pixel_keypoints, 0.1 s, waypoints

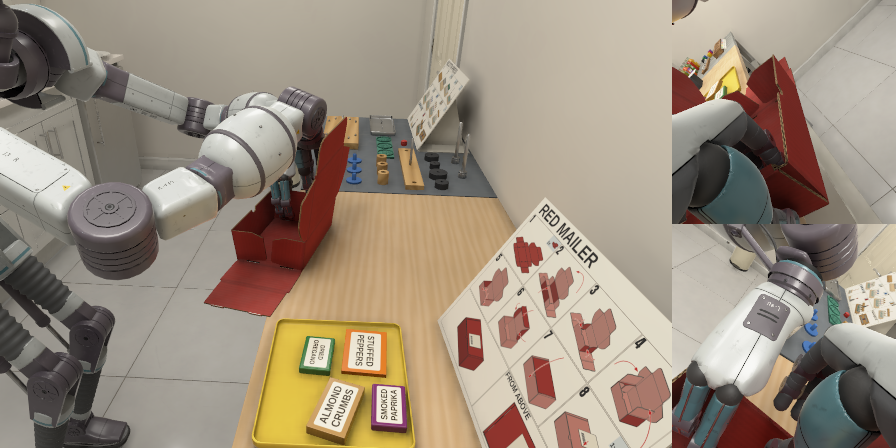R -61 -100 1214, 6 86 50, 16 -50 85, 30, tips 21 33 153, 30 83 155, 6 83 155. L -127 -41 1276, 11 92 37, 13 -38 91, 24, tips 19 -40 153, 30 -83 154, 6 -85 154. Base. Camera 1460, 3 -88 -47

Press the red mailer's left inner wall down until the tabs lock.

R470371501473447498476432504t500499500i500500500m500499500 L443410499451473497448480502t502499500i500499500m500502499 B500500500
